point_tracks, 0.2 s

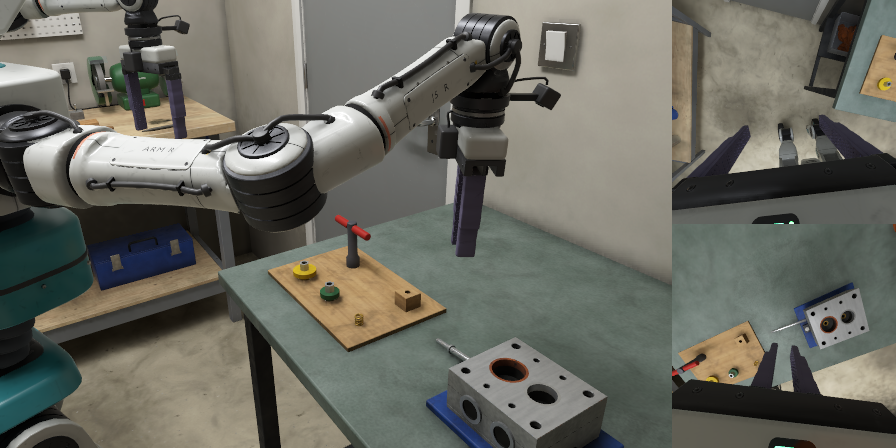R 172 24 745, 0 90 43, -2 43 -90, 24. L -370 -201 1155, 4 91 41, 78 23 -58, 128. Camera 535, -3 -91 -41
0: (471.9, 156.1, 0.693)
1: (459.3, 233.2, 0.765)
2: (465.4, 248.3, 0.725)
10: (149.1, 68.6, 1.106)
11: (180.9, 132.0, 1.113)
12: (138.7, 122.8, 1.198)

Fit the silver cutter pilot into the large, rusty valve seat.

0: (474.3, 165.3, 0.694)
1: (463.7, 241.2, 0.767)
2: (464.4, 256.6, 0.728)
10: (149.2, 68.6, 1.106)
11: (181.1, 132.0, 1.113)
12: (138.7, 122.8, 1.198)
